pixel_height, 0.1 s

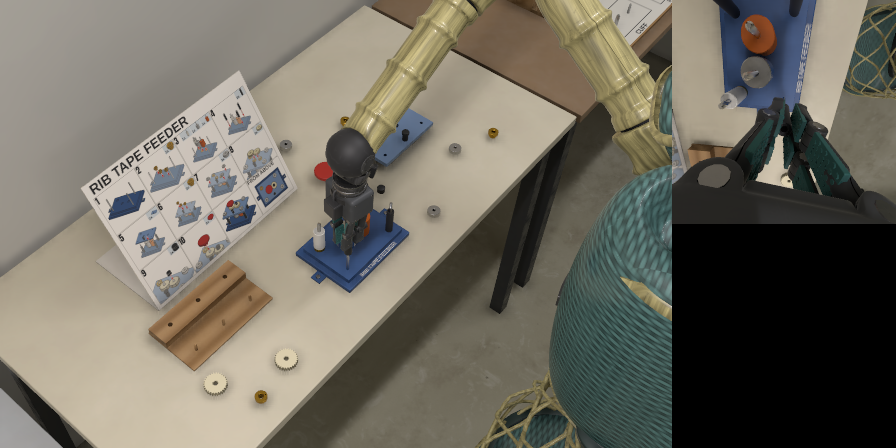R 29 1349 1054, 0 100 0, 63 0 -77, 11. Base. Camera 1486, 0 78 63, 100 0 0

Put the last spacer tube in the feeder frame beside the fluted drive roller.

R347246101500500500489 B500500500
